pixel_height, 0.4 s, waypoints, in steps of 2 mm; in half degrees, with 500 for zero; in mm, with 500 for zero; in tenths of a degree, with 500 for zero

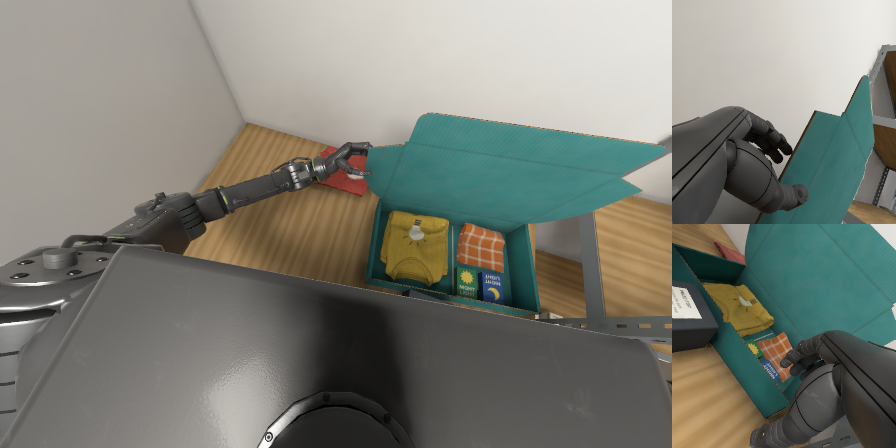R 435 504 -82, -2 98 18, -13 -18 98, 66, tips 13 0 104, 18 78 106, 3 78 105, -11 78 102, -24 80 90. L 86 449 364, 92 4 -40, -36 48 -80, 32, tips 13 -17 105, 17 -62 105, 3 -62 105, -11 -62 102, -24 -63 92. Base. Camera 1490, 0 91 41, 100 0 0

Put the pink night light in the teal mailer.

R564370493500500500501t500500500i500500500m500499500r500500500l500500500 L354161520500505509501t500500500i500500500m500500500r500500500l500500500 B500500500
